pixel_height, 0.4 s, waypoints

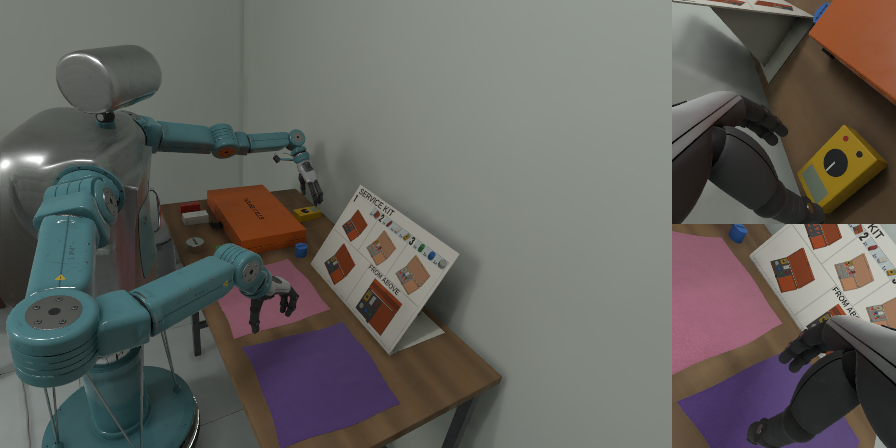R -73 613 679, 0 100 0, 63 0 77, 70, tips 15 4 124, 21 89 125, 4 90 125. L -25 641 1404, 17 98 12, -58 0 82, 80, tips 15 1 125, 22 -94 126, 4 -94 125. Base. Camera 730, 6 47 88, 99 -12 0

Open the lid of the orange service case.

R270317117500500500499t500500500i500499500m500500500 L308200070501501499492t500492501i499505501m500503500 B500500500
